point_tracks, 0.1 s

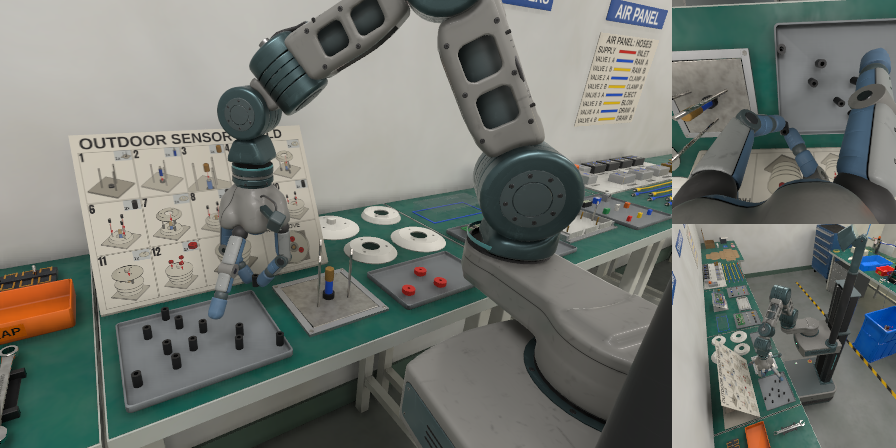R -131 84 647, -5 92 40, -96 -16 24, 6, tips 0 -11 157, 117 0 144, 0 14 157, -117 0 143. Base. Camera 411, 5 -92 -40
0: (253.0, 206.1, 0.599)
1: (262.4, 275.9, 0.644)
2: (248.1, 272.9, 0.650)
3: (0.000, -0.011, 0.157)
4: (0.117, 0.000, 0.144)
5: (0.000, 0.014, 0.157)
6: (-0.117, 0.000, 0.143)
base: (0.000, 0.000, 0.000)

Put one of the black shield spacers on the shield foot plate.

0: (276.9, 185.9, 0.612)
1: (283.1, 255.4, 0.658)
2: (272.0, 253.3, 0.662)
3: (0.000, -0.002, 0.152)
4: (0.110, 0.000, 0.149)
5: (0.000, -0.001, 0.149)
6: (-0.111, 0.000, 0.147)
